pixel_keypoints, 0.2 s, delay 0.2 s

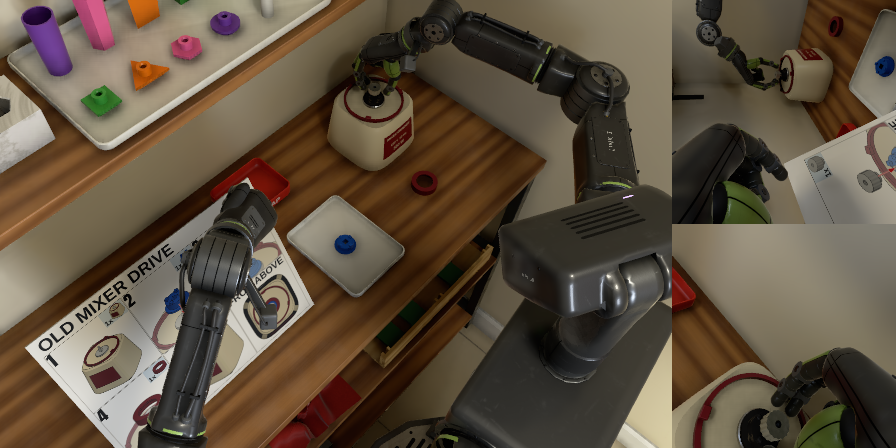R 82 -283 1357, -2 55 84, -90 -38 22, 33, tips 15 23 124, 24 71 126, 6 70 125, -10 41 60, -22 40 55. L -156 -1 1002, -51 -1 86, -69 60 -40, 31, tips 15 -15 124, 15 -78 125, 6 -44 74, -10 -40 66, -21 -39 60. Base. Camera 1144, 1 -55 -84

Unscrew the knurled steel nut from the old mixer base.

R543225501544307493533280507t500499500i500500500m500500500r500500505l500500504 L428498500382514500410482501t500499500i500500500m500500500r500500500l500500500
